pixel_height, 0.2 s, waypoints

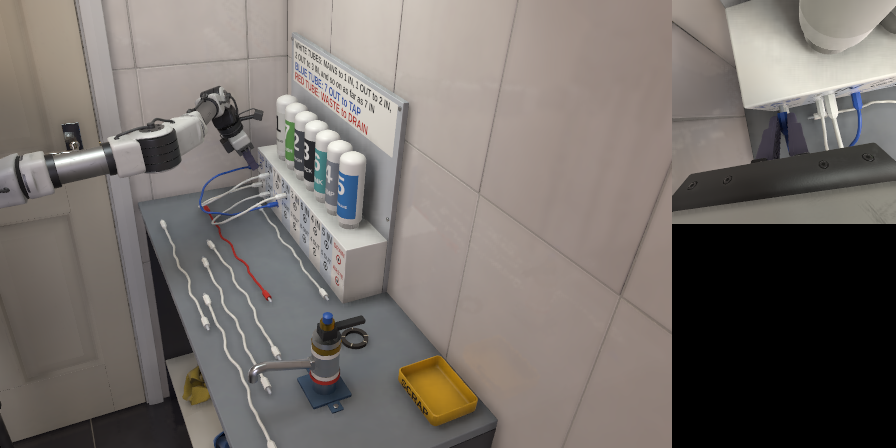R -206 742 1520, 39 90 19, 44 0 -90, 12. Base. Camera 856, 2 52 85, 100 -5 0

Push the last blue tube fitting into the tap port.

R256162114501500498489 B500500500
